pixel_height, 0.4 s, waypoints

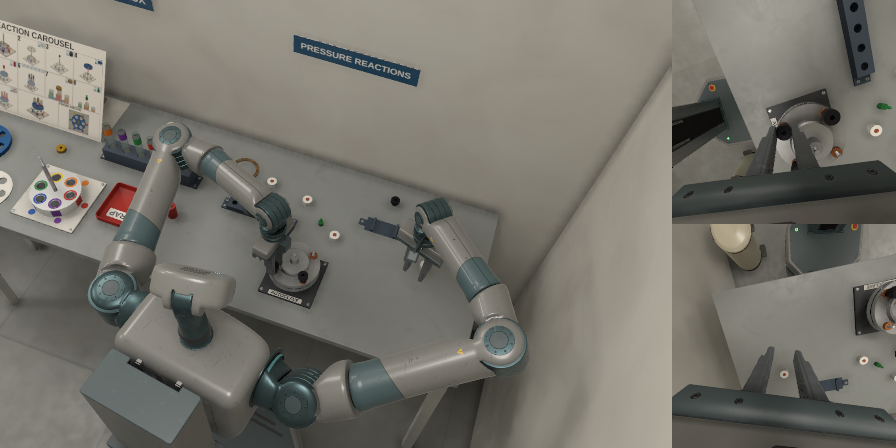R 297 1422 827, 0 100 1, -78 -1 62, 36. L -73 1514 882, 0 100 0, 49 0 87, 26. Base. Camera 1623, 5 83 56, 100 -6 0

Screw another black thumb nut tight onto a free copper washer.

R414270202500500500500 L273265110500477500515
